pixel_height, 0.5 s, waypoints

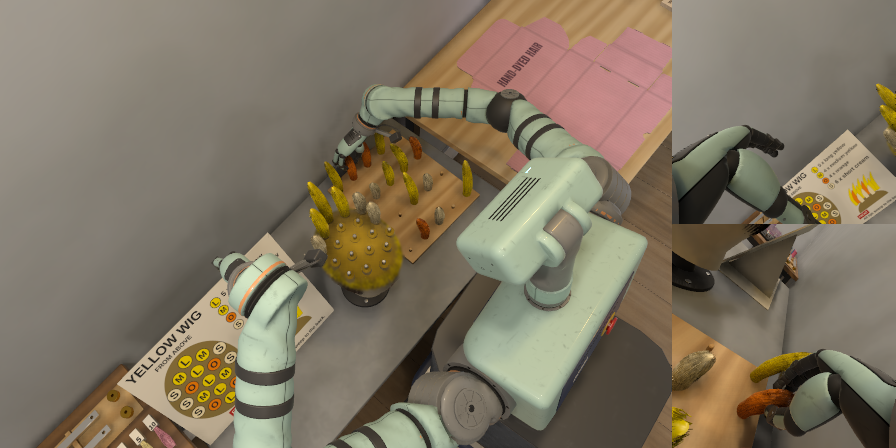R -108 1223 726, -4 100 -2, -89 -4 -45, 17, tips 13 26 103, 20 56 105, 5 55 105. L -217 762 251, 0 100 0, 79 0 -61, 81, tips 13 10 103, 18 -89 104, 3 -90 105. Base. Camera 1302, -11 91 41, 99 12 0

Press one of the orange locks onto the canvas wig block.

R350159091500500500483t502520492i498488497m500489496 L252283540 B500500500
